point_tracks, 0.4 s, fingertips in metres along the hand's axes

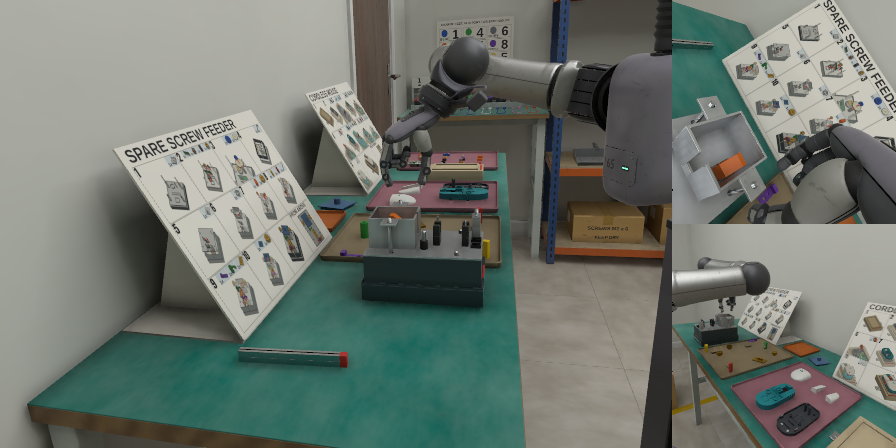R 110 -72 881, 5 95 29, -100 6 0, 24, tips 12 14 105, 12 65 105, 6 36 62, -8 34 56. Base. Camera 369, -6 -95 -30
0: (402.9, 101.3, 0.846)
1: (418.1, 177.2, 0.881)
2: (390.4, 178.8, 0.881)
3 thumb: (0.012, 0.014, 0.105)
4 index: (0.012, 0.065, 0.105)
5 middle: (0.006, 0.036, 0.062)
6 ring: (-0.008, 0.034, 0.056)
base: (0.000, 0.000, 0.000)

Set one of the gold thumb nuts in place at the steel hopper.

0: (412.9, 96.2, 0.872)
1: (425.9, 169.3, 0.914)
2: (402.2, 172.7, 0.899)
3 thumb: (0.012, 0.013, 0.105)
5 middle: (0.006, 0.036, 0.063)
